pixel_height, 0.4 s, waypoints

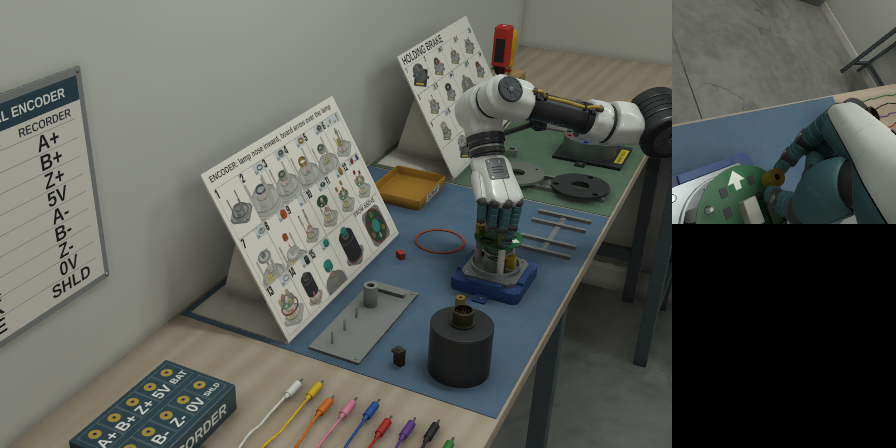R 284 687 1274, 0 100 -1, 20 -1 -98, 4, tips 15 33 124, 16 59 126, 7 44 65, -10 42 58, -22 41 53. Base. Camera 797, 0 46 89, 100 0 0

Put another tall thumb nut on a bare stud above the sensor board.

R502235111501504501496t502510497i502489496m500501499r500500499l500501499 B500500500
